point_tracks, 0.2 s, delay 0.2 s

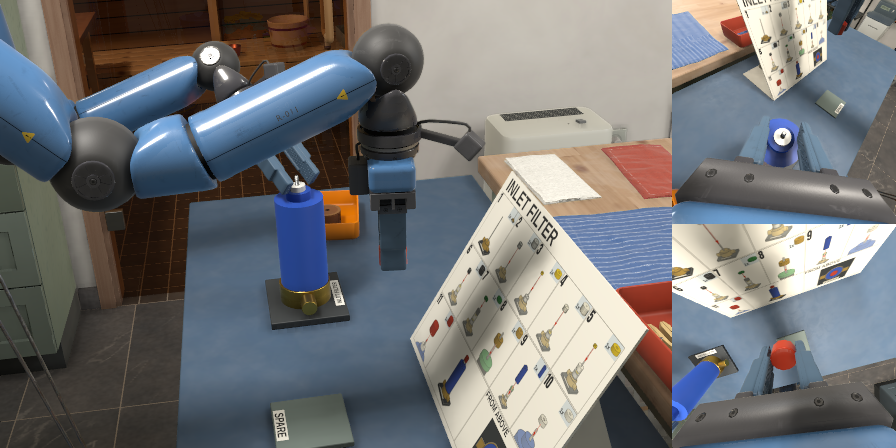R 65 31 999, 5 90 43, 0 43 -90, 32. L -57 -68 1265, 57 78 -26, -73 33 -60, 40. Base. Camera 695, -5 -90 -43
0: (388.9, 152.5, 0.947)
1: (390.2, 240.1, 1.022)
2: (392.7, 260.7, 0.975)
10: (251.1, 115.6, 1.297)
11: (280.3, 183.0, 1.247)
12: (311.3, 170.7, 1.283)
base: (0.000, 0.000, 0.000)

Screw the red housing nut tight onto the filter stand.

0: (358.5, 122.7, 1.030)
1: (358.6, 206.6, 1.103)
2: (366.3, 222.1, 1.061)
10: (239.8, 106.6, 1.310)
11: (268.2, 173.0, 1.260)
12: (299.2, 161.1, 1.296)
